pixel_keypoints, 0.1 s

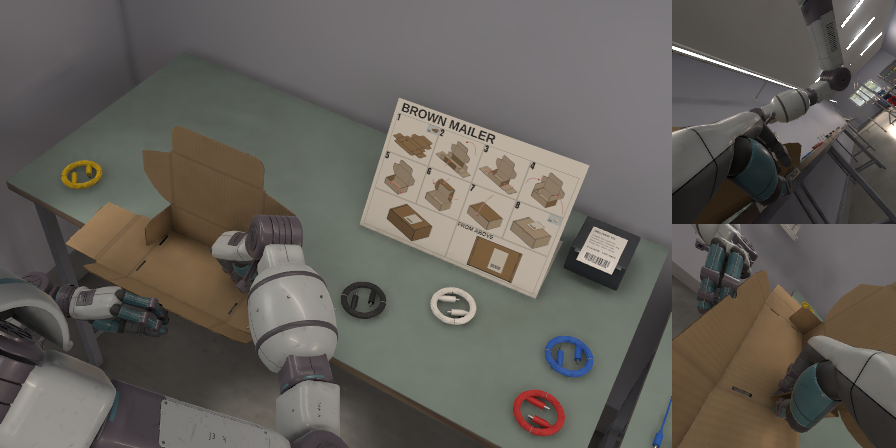R -194 112 1586, 9 57 82, -79 -46 41, 0, tips 22 40 152, 29 56 152, 7 58 151. L -358 206 1510, 83 42 38, -55 45 71, 14, tips 21 -40 153, 30 -76 155, 6 -72 153. Base. Camera 2053, 3 -69 -72

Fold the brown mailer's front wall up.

R395535503409585503402578503t511532487i499477487m500493497 L275592483324634492333627489t500500500i499500499m499494502 B500500500
